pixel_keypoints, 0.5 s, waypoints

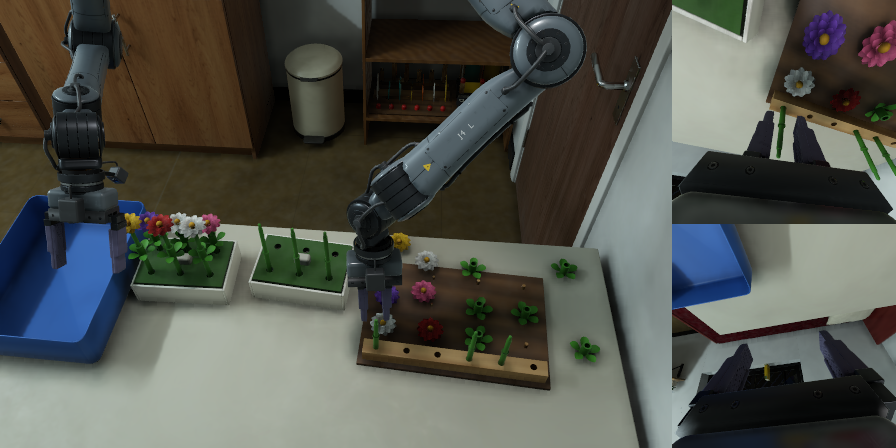R -408 62 956, -3 97 26, 99 6 -11, 94. L 72 161 1069, 5 87 49, 100 -4 -3, 30. Base. Camera 1787, -5 -65 -76

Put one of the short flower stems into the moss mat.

L547556493554641490528632499
